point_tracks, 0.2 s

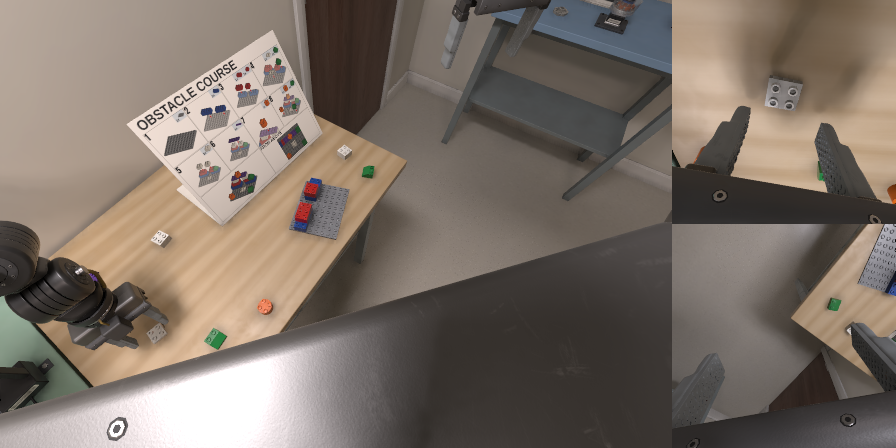R 240 -283 484, 0 47 88, -96 24 -13, 110. L -387 218 600, 15 58 80, 72 -62 31, 57. Camera 685, 0 -47 -88
0: (520.8, -40.3, 0.378)
1: (514.9, 45.3, 0.492)
2: (444.2, 58.1, 0.475)
10: (99.5, 309.1, 0.504)
11: (163.0, 315.8, 0.612)
12: (128.4, 343.5, 0.588)

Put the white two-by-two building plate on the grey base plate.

0: (520.6, -39.9, 0.379)
1: (514.8, 45.5, 0.493)
2: (444.2, 58.2, 0.477)
10: (101.6, 311.8, 0.514)
11: (163.7, 318.3, 0.621)
12: (129.8, 346.4, 0.596)
